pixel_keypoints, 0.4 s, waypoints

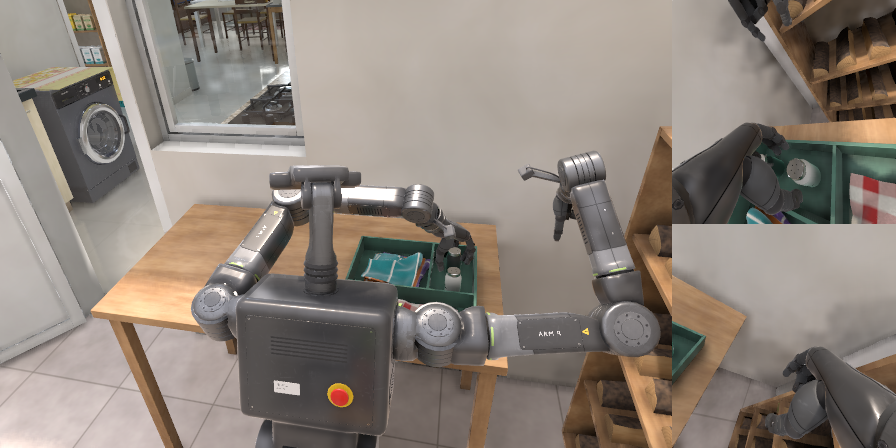R 527 7 1096, 7 85 53, 45 -50 74, 39, tips 15 9 124, 15 84 126, 6 43 74, -10 41 66, -22 39 59. L 303 99 1196, 6 85 53, -92 25 -30, 59, tips 15 -10 124, 24 -84 125, 6 -84 125, -10 -40 66, -21 -39 60. Base. Camera 1605, -6 -84 -53

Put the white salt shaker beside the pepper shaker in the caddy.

R730435500719511502721495497t500501500i500500500m500500500r500500500l501500500 L594464486572534483611517490t500520499i499483500m500480500r500500500l500500500 B500500500
